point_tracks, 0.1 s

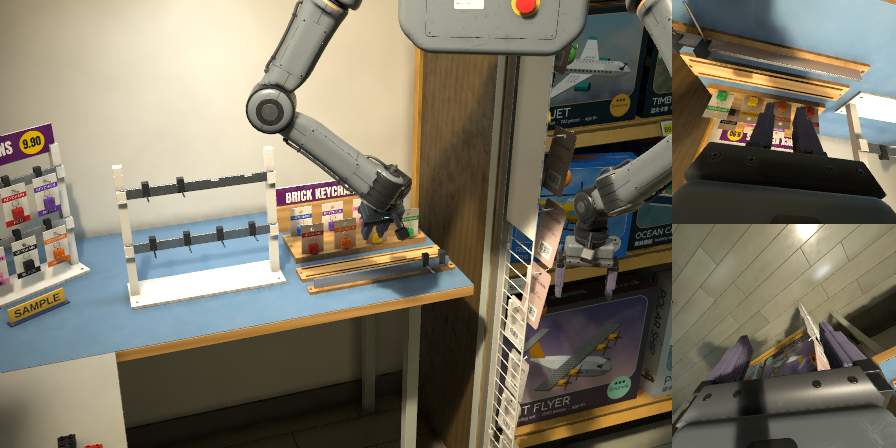R 537 146 1726, 2 90 43, -99 -6 16, 94. L 88 19 1920, -17 51 84, -95 15 -28, 28. Base. Camera 992, -1 -90 -44
0: (589.1, 241.1, 1.674)
1: (609.6, 292.3, 1.717)
2: (555.2, 288.5, 1.735)
10: (382.5, 204.4, 1.819)
11: (362.3, 232.2, 1.914)
12: (380.8, 229.2, 1.927)
base: (0.000, 0.000, 0.000)

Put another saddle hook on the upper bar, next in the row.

10: (401.9, 210.2, 1.839)
11: (381.1, 237.5, 1.933)
12: (399.3, 234.4, 1.947)
